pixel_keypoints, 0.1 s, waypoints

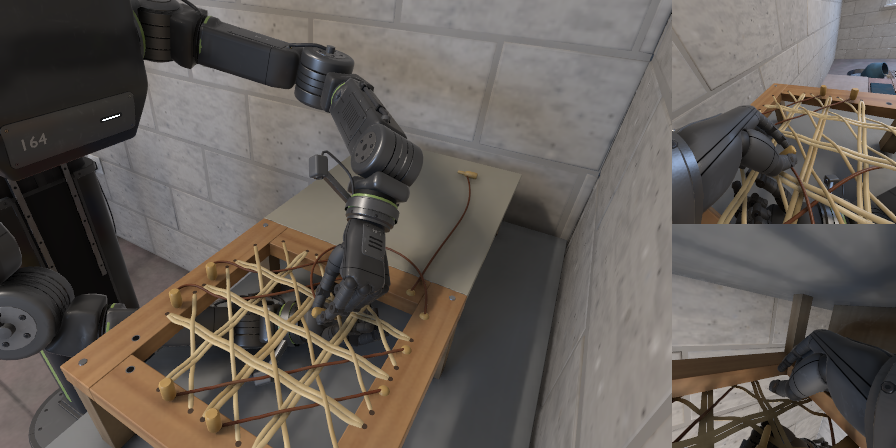R 50 135 523, 55 -29 -78, 83 23 50, 6, tips 13 26 105, 13 53 106, 5 36 62, -8 34 55, -18 33 50. L -17 102 484, -54 76 35, -26 -55 80, 2, tips 13 -29 104, 13 -50 105, 5 -38 52, -9 -35 47, -18 -35 43. Base. Camera 1261, 3 -83 -56

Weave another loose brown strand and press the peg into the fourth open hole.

R489664500530653503544655498t500500500i500500500m500500500r500500500l500500500 L525493460487610487490626494t501493498i502507497m500500500r501501501l500500500 B500500500
